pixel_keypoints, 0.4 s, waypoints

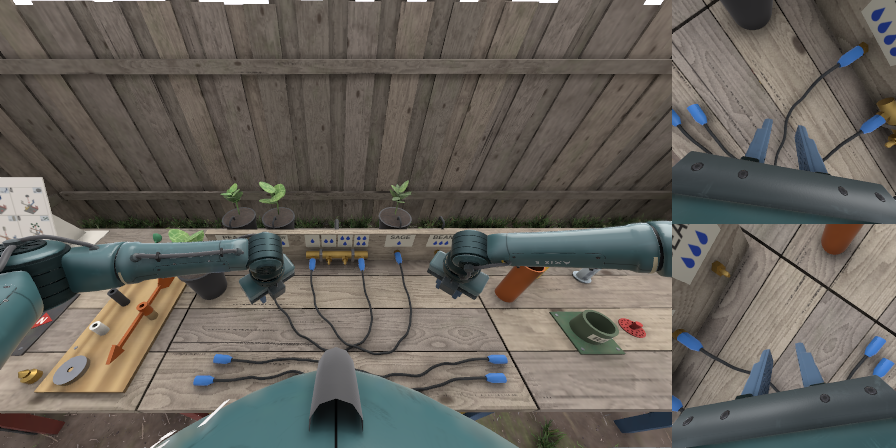R 291 169 585, 19 58 79, 74 45 -51, 33. L -168 176 573, -19 59 78, 73 -45 51, 33. Base. Head 0 41. Camera 609, 0 -75 -66

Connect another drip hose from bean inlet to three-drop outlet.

R661610388639626400657658375 L395612397407630408391660383 B500500500 E500499
